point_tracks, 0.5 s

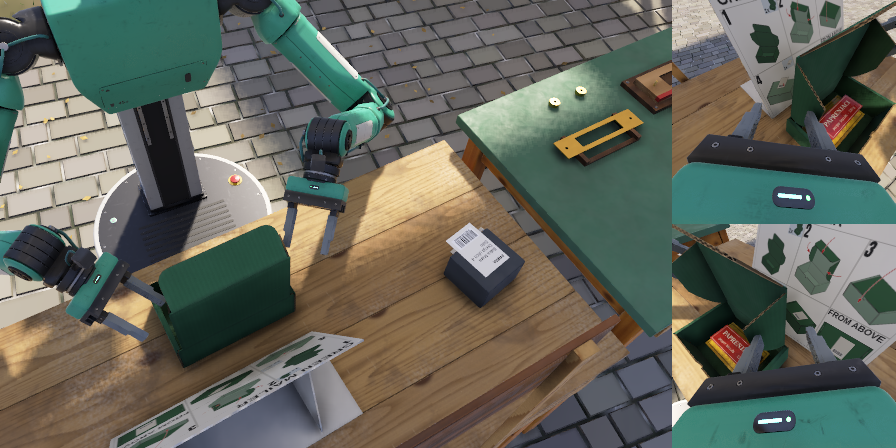R -320 158 1043, 79 54 31, -22 71 -68, 64. L -56 39 1141, -20 98 -6, -96 -18 23, 64. Camera 1935, 5 -56 -83
0: (84.2, 279.8, 1.006)
1: (158.2, 296.2, 1.072)
2: (137.5, 335.7, 1.015)
10: (318.0, 181.4, 1.148)
11: (284.0, 239.5, 1.151)
12: (326.5, 248.1, 1.132)

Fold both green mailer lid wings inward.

0: (88.6, 291.1, 0.984)
1: (159.9, 296.7, 1.072)
2: (155.5, 333.9, 1.008)
10: (326.1, 189.1, 1.125)
11: (283.3, 240.5, 1.148)
12: (318.0, 257.3, 1.105)
